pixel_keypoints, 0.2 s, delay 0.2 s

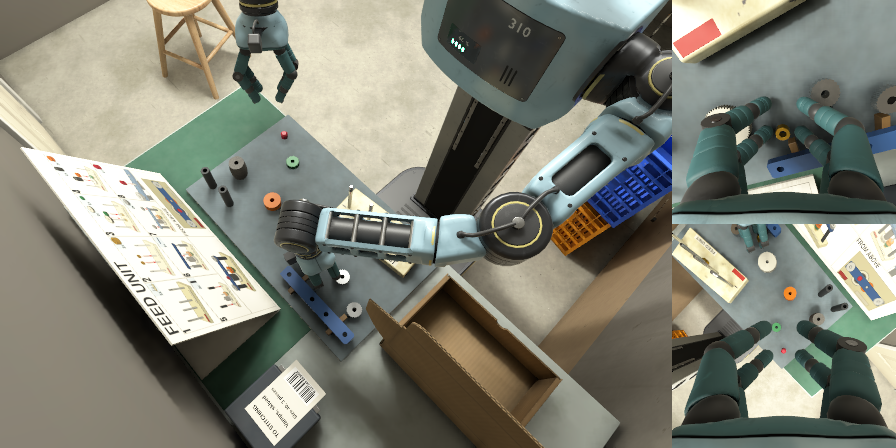R -119 -238 756, 0 71 70, -100 1 -2, 25, tips 19 -20 131, 19 21 131, -19 21 131, -19 -21 131. L -31 80 858, 12 34 93, 41 84 -36, 25, tips 19 21 131, 19 -21 131, -19 -21 131, -19 21 131. Base. Camera 847, 1 -40 -92

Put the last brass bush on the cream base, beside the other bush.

R424193500i500501500m500500500r500500500 L472531500488573499478540501i500500500m500500500r500500500 B500500500
